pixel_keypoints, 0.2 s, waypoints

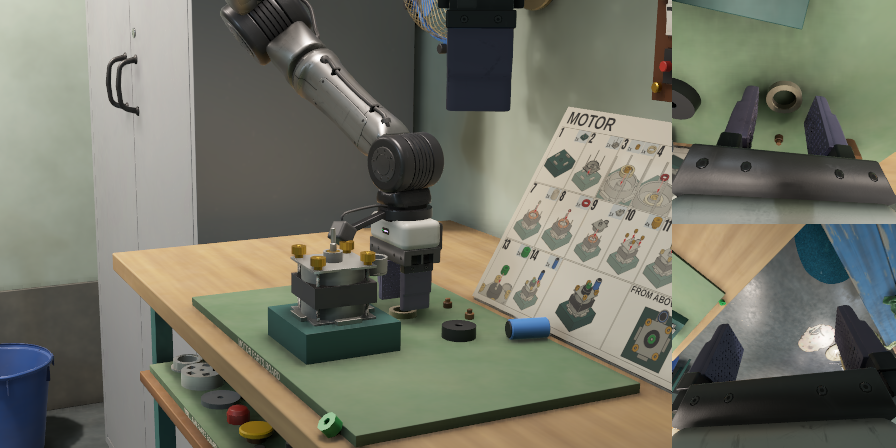R 93 -92 705, 0 98 21, -10 21 -97, 94. L 88 91 1378, 0 98 21, -42 -19 89, 48. Base. Camera 418, 0 -98 -21

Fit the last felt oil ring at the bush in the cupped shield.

R644086500 L567481502
